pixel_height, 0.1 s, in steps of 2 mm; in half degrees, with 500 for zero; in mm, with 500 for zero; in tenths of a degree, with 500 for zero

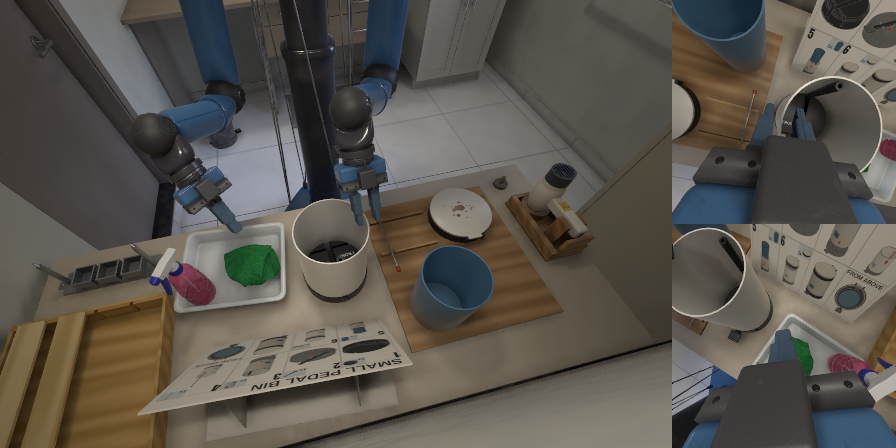R -241 525 353, 47 79 -39, -63 0 -77, 0. L 43 536 379, 15 86 -48, -95 -2 -33, 29. Base. Camera 1560, -4 83 56, 100 5 0

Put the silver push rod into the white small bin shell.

R233226518500500500501 L375208524504501501500 B500500500
